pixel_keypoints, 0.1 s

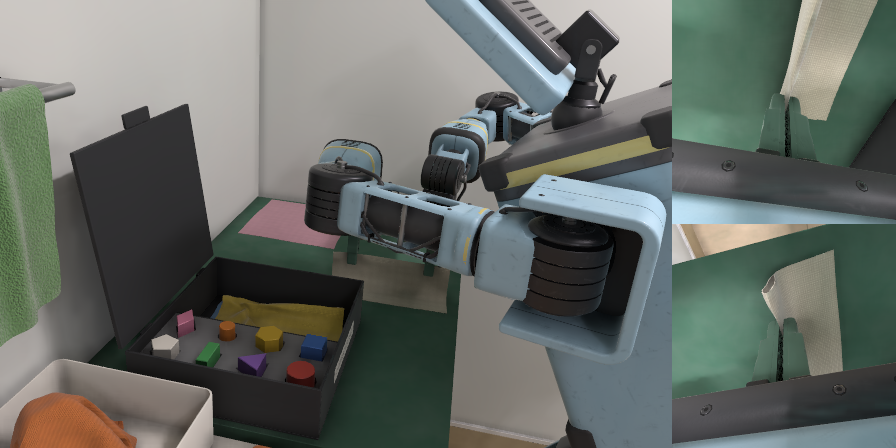R 194 94 1230, -6 91 40, -22 38 -90, 2. L 35 71 1260, -6 92 40, -21 38 -90, 2. Base. Camera 629, 6 -91 -40

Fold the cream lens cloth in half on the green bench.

R599491511592564513591573508 L521475511516554513516549508 B500500500
